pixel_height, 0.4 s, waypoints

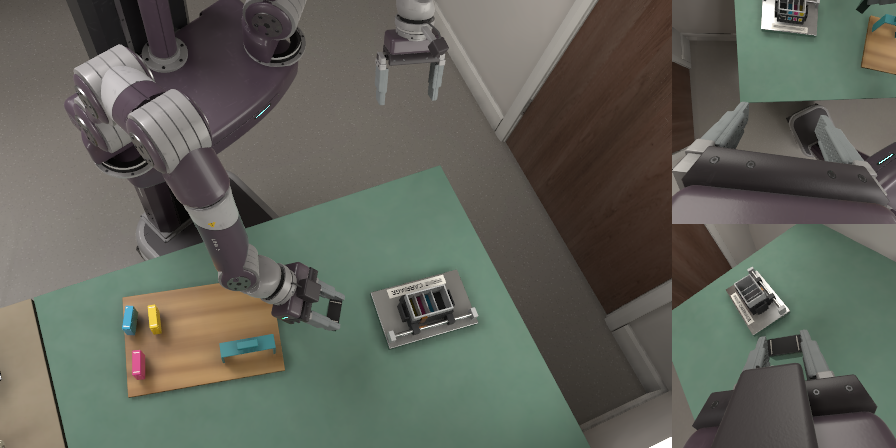R 103 1089 322, 75 65 -12, -16 0 -99, 45. L 232 953 717, 7 90 -43, -98 -1 -18, 94. Base. Camera 1234, 9 91 41, 100 -10 0

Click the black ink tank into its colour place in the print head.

R416293141499463499490 L406093281500500500500 B500500500
